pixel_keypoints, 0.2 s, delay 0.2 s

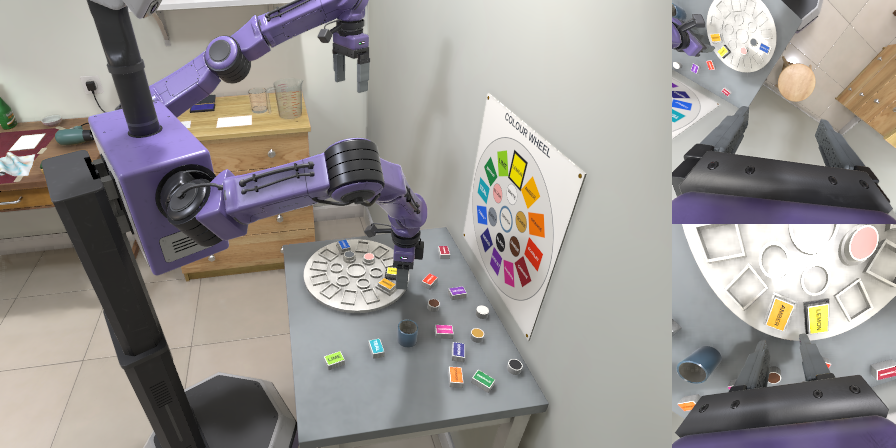R 172 139 1168, 3 81 59, 17 -59 79, 43. L 40 -377 1193, 3 81 59, -55 -48 69, 94. Base. Camera 864, -3 -81 -59

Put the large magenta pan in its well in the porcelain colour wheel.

R599562428595632430593604434 L513216500 B500500500
